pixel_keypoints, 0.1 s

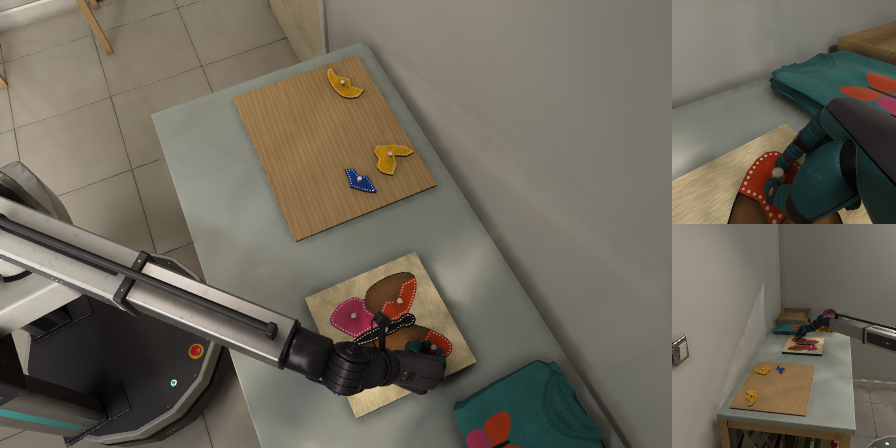R 189 244 997, 36 -15 92, 87 43 -26, 0, tips 16 36 121, 16 63 122, 7 34 79, -8 30 71, -17 31 63. Camera 1037, -3 -45 -89

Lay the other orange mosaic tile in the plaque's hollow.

R582720492589677494601686492t500492500i500508500m500501502r500500502l500500502
